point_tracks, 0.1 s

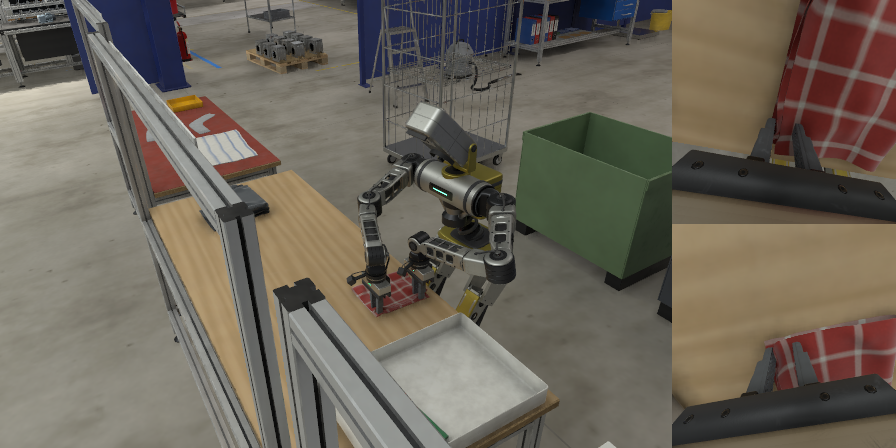R 137 279 1777, 6 85 52, -47 -43 77, 25. L 286 239 1829, 6 86 51, -46 -43 78, 25. Base. Camera 1977, -6 -86 -51
0: (375.0, 277.3, 1.715)
1: (379.3, 309.6, 1.760)
2: (372.3, 302.2, 1.794)
10: (418.1, 263.5, 1.768)
11: (413.7, 288.4, 1.846)
12: (421.3, 295.3, 1.811)
base: (0.000, 0.000, 0.000)

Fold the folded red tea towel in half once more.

0: (376.4, 278.3, 1.710)
1: (381.6, 311.8, 1.749)
2: (372.6, 302.1, 1.794)
10: (419.3, 264.6, 1.762)
11: (413.8, 288.6, 1.845)
12: (423.4, 297.4, 1.801)
